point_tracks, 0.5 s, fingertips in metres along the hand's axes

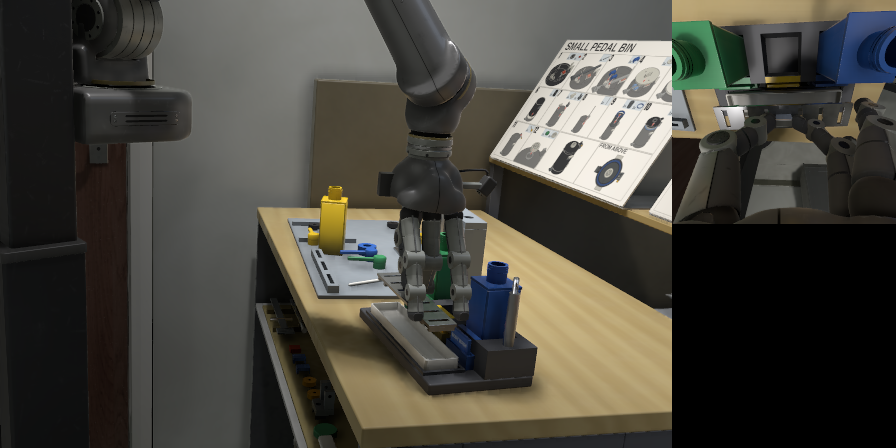R 110 79 998, -7 97 25, 20 26 -95, 18, tips 0 -22 176, 30 99 175, 0 19 177, -30 99 175. Base. Camera 1234, 6 -97 -24
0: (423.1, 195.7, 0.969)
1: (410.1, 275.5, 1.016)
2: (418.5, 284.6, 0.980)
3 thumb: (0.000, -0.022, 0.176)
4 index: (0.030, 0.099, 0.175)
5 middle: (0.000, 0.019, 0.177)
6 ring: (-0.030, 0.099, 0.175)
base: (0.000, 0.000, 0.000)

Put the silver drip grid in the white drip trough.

0: (421.1, 214.9, 0.974)
1: (410.6, 295.3, 1.015)
2: (415.6, 301.2, 0.993)
3 thumb: (0.000, -0.010, 0.171)
5 middle: (0.000, 0.000, 0.170)
